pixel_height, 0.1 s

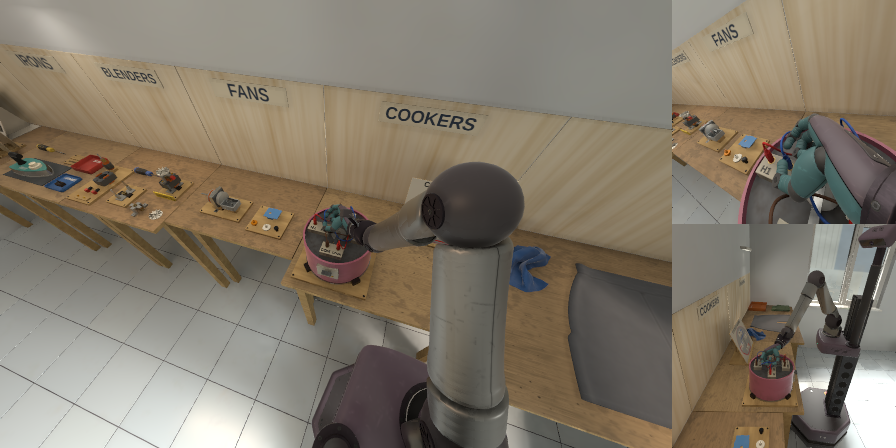R -43 601 488, -79 59 16, 16 -5 99, 8, tips 17 31 107, 18 64 108, 6 44 73, -10 40 66, -22 39 59. Base. Camera 795, 0 78 62, 100 0 0

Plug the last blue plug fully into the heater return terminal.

R323220196500500500499t500501500i499499500m500500501r500500500l500500500 B500500500
